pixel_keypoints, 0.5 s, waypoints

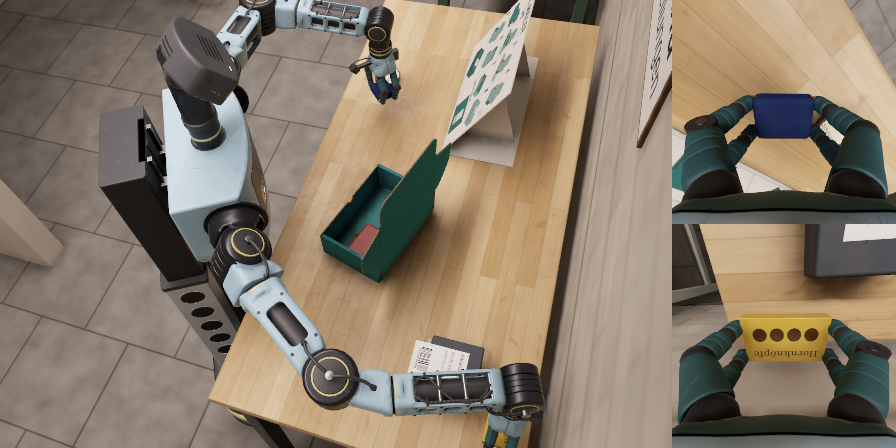R 320 383 1171, 10 53 84, 35 -81 47, 83, tips 19 -48 131, 19 51 131, -19 51 131, -19 -48 131. L 130 -377 1706, 10 54 84, -40 -75 53, 57, tips 19 36 131, 19 -37 131, -19 -37 131, -19 36 131. Base. Camera 2119, -10 -54 -84

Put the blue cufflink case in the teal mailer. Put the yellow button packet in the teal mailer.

R663711496648774500663713492t500511500i500481501m500482501r500517500 L541283447536324448549344453t500490499i500518497m500516498r500483497
